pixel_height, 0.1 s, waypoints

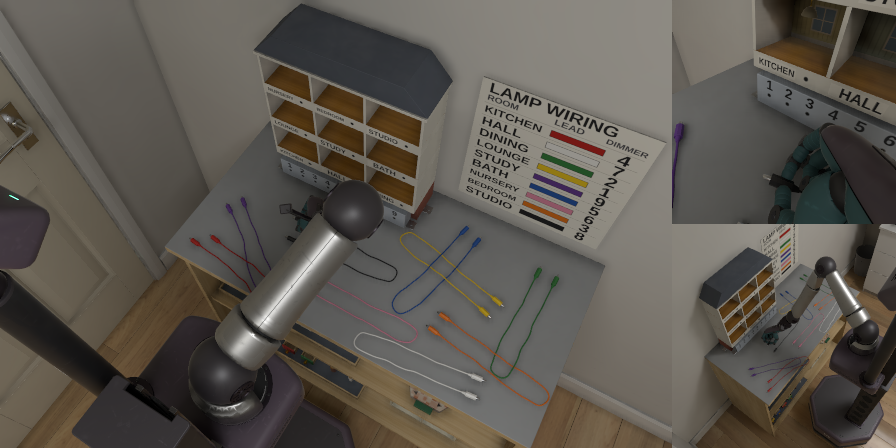R -155 1296 811, -48 87 12, 25 0 97, 0, tips 18 36 105, 19 57 107, 6 43 64, -10 41 57, -22 41 52. Base. Camera 1327, -4 85 52, 100 5 0

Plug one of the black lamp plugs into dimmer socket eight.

R322222051500578499500t502514493i503486491m500501498r499502499l500500500 B500500500
